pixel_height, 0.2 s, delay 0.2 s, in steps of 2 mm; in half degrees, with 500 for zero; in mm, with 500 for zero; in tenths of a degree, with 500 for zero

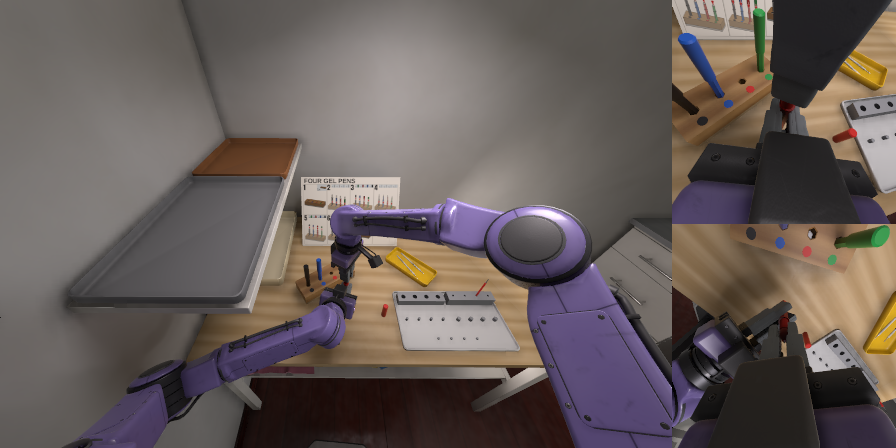R 32 551 408, 0 100 0, 53 0 85, 12. L 32 620 409, 27 50 82, 95 0 -32, 11. Base. Camera 1492, 0 65 76, 100 0 0

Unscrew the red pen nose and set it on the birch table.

R346274470500379501488 L345287436500500500489 B500500500
